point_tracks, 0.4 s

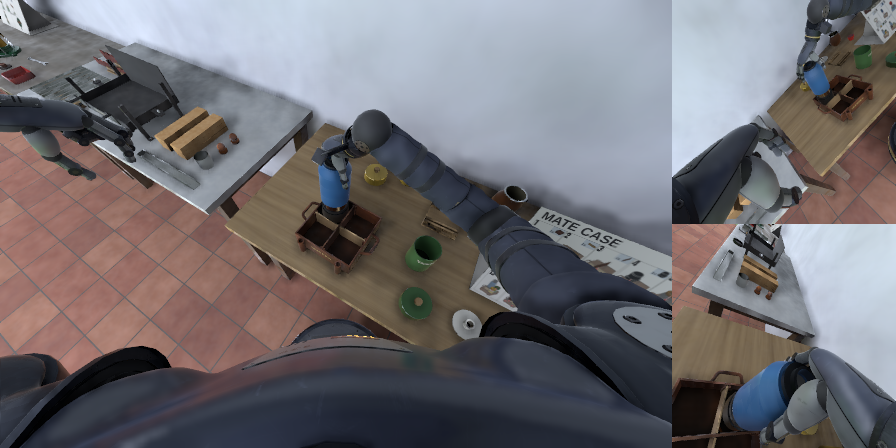R -4 -143 618, 0 49 87, -53 -74 42, 90, tips 15 -7 124, 22 101 126, 4 96 126, -12 92 121, -27 92 108. L -423 -112 414, 0 50 87, -71 61 -35, 53, tips 15 -13 125, 24 -80 126, 7 -81 126, -10 -40 66, -22 -39 59. Base. Head -5 60. Camera 705, 0 -50 -87
0: (333.6, 134.9, 0.514)
1: (344.4, 184.5, 0.595)
2: (323.5, 158.8, 0.641)
3: (0.015, -0.007, 0.124)
4: (0.022, 0.101, 0.126)
5: (0.004, 0.096, 0.126)
6: (-0.012, 0.092, 0.121)
7: (-0.027, 0.092, 0.108)
10: (29.7, 98.8, 0.310)
11: (84.7, 172.7, 0.402)
12: (126.7, 152.4, 0.427)
13: (0.015, -0.013, 0.125)
14: (0.024, -0.080, 0.126)
15: (0.007, -0.081, 0.126)
16: (-0.010, -0.040, 0.066)
17: (-0.022, -0.039, 0.059)
base: (0.000, 0.000, 0.000)
head: (-0.085, 1.047)

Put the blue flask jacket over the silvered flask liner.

0: (333.8, 143.7, 0.535)
1: (342.7, 188.5, 0.620)
2: (325.3, 166.7, 0.659)
3: (0.014, 0.019, 0.127)
4: (0.021, 0.085, 0.129)
5: (0.004, 0.081, 0.125)
7: (-0.028, 0.094, 0.107)
10: (29.5, 98.9, 0.310)
11: (84.5, 172.8, 0.401)
12: (126.6, 152.4, 0.427)
14: (0.024, -0.081, 0.126)
17: (-0.022, -0.039, 0.060)
